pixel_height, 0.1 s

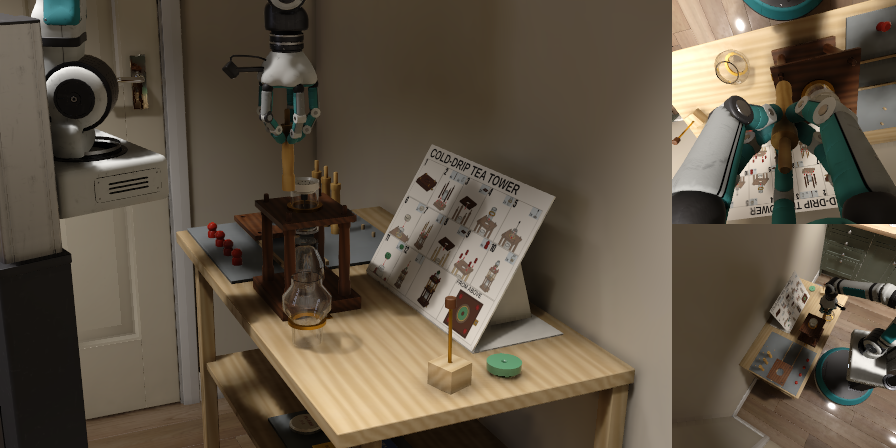R -86 367 1627, 0 100 1, 69 0 72, 16, tips 0 -16 146, 16 -5 146, 10 13 146, -10 13 146, -15 -5 145. Base. Camera 715, 0 31 95, 100 0 0

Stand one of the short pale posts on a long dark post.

R287148321499503500485t500520488i472507480m484476480r517478481l525508483 B500500500
